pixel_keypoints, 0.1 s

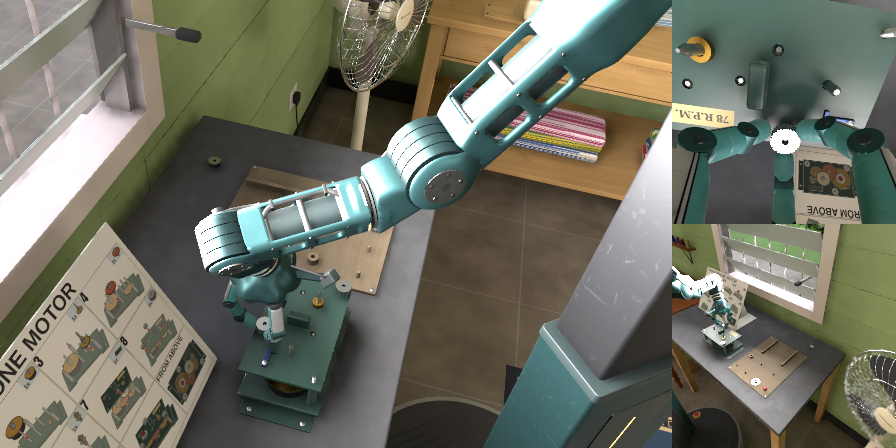R -108 149 974, -8 71 70, -58 54 -61, 26, tips 0 -22 151, 19 11 151, -18 10 152. Base. Camera 892, 9 -71 -70

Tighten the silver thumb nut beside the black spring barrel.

R429567501436627503419662497t500499500i501501500m498501500 B500500500
